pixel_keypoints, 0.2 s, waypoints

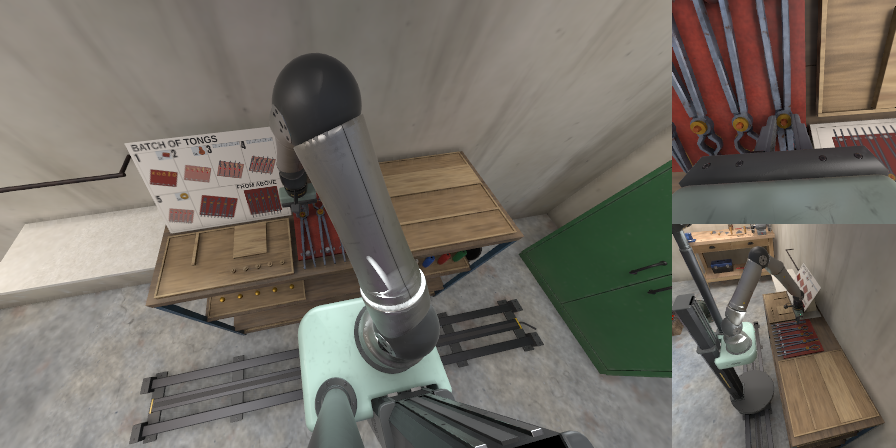R -119 -39 792, 1 53 85, -98 16 -10, 21. Base. Camera 684, 0 -53 -85

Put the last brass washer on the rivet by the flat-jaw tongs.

R460448499472481500459483499 B500499500
